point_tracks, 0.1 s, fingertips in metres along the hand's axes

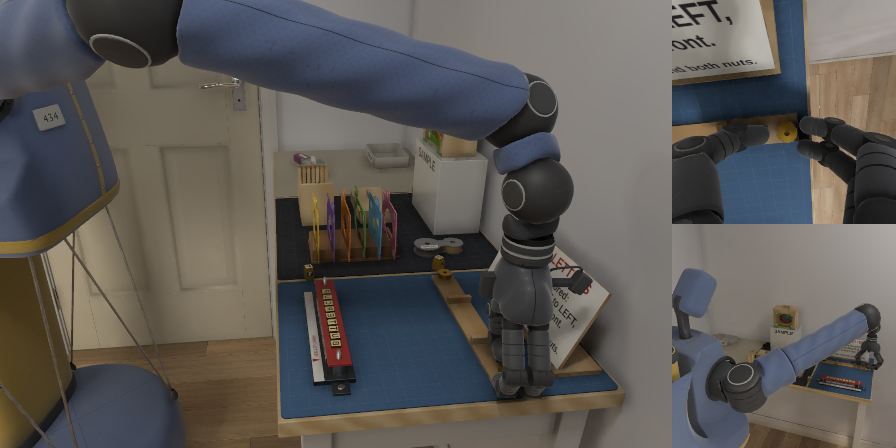R 231 202 689, 0 91 41, -5 41 -91, 33, tips 0 -29 158, 15 27 160, -15 27 160. Base. Camera 481, 0 -91 -41
0: (517.7, 296.0, 0.640)
1: (499.9, 358.6, 0.713)
2: (510.0, 385.0, 0.665)
3 thumb: (0.000, -0.029, 0.158)
4 index: (0.015, 0.027, 0.160)
5 middle: (-0.015, 0.027, 0.160)
base: (0.000, 0.000, 0.000)

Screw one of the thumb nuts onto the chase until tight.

0: (517.1, 299.9, 0.643)
1: (499.9, 363.0, 0.714)
2: (509.2, 387.4, 0.669)
3 thumb: (0.000, -0.027, 0.158)
4 index: (0.015, 0.025, 0.160)
5 middle: (-0.015, 0.025, 0.160)
